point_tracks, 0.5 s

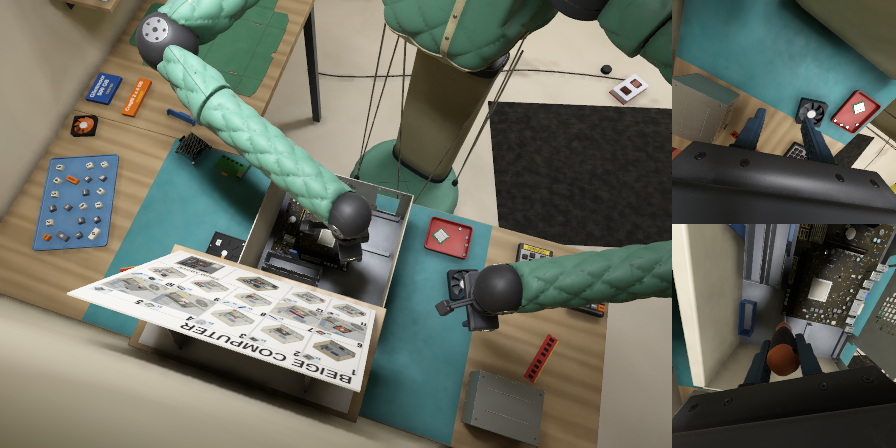R 25 60 998, 1 37 93, -14 -92 37, 32. L 287 188 926, 1 36 93, 0 -93 36, 50. Base. Camera 1138, -1 -36 -93
0: (346.7, 230.7, 0.887)
1: (347.3, 259.0, 0.989)
2: (344.0, 238.3, 1.008)
10: (483.1, 298.2, 0.814)
11: (463.9, 292.8, 0.939)
12: (467.5, 325.0, 0.914)
base: (0.000, 0.000, 0.000)

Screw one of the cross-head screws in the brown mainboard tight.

0: (345.3, 230.0, 0.887)
1: (349.2, 249.1, 0.997)
2: (340.9, 246.6, 0.999)
10: (483.3, 298.3, 0.814)
11: (464.0, 292.9, 0.938)
12: (467.6, 325.0, 0.913)
